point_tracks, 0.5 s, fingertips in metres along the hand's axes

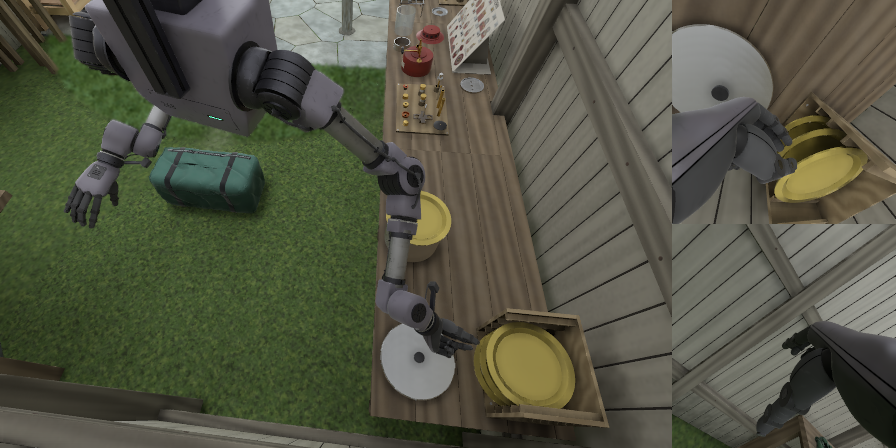R -667 -34 930, -35 79 51, -6 52 -85, 96, tips 15 -12 123, 26 106 124, 5 106 125, -16 106 122, -40 102 103. L 346 304 840, 93 35 -10, 9 -47 -88, 19, tips 15 -30 124, 22 -64 125, 5 -64 126, -11 -40 66, -27 -37 59. Base. Camera 1867, -2 -51 -86
0: (100.6, 174.9, 0.869)
1: (114.1, 201.7, 0.980)
2: (86.7, 221.8, 0.881)
3 thumb: (0.015, -0.012, 0.123)
4 index: (0.026, 0.106, 0.124)
5 middle: (0.005, 0.106, 0.125)
6 ring: (-0.016, 0.106, 0.122)
7 little: (-0.040, 0.102, 0.103)
10: (424.9, 323.1, 0.852)
11: (472.9, 339.6, 0.824)
12: (466.2, 342.0, 0.857)
13 thumb: (0.015, -0.030, 0.124)
14 index: (0.022, -0.064, 0.125)
15 middle: (0.005, -0.064, 0.126)
16 ring: (-0.011, -0.040, 0.066)
17 little: (-0.027, -0.037, 0.059)
base: (0.000, 0.000, 0.000)

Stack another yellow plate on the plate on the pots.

4 index: (0.026, 0.105, 0.124)
10: (434.1, 327.3, 0.846)
11: (482.8, 344.5, 0.816)
12: (475.8, 346.7, 0.850)
13 thumb: (0.015, -0.031, 0.125)
14 index: (0.022, -0.063, 0.125)
16 ring: (-0.012, -0.041, 0.065)
17 little: (-0.027, -0.037, 0.060)
